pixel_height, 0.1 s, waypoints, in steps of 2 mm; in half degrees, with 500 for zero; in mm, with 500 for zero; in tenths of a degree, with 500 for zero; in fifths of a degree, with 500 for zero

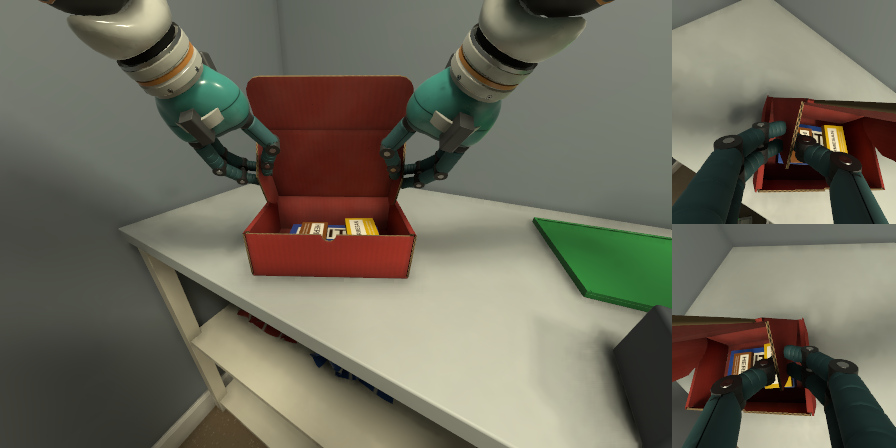R 99 90 334, -20 75 63, 96 27 -2, 0, tips 0 -7 146, 12 7 144, -12 9 147. L -118 88 342, 21 75 62, 96 -26 -1, 0, tips 0 9 145, 12 -5 145, -12 -7 147. Base. Head 0 28. Camera 1064, 0 47 88, 100 0 0

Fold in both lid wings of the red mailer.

R402184479503489508500t500515492i500494498m500485493 L257182479502511492500t500487494i500506498m500513494 B500499500 E500500
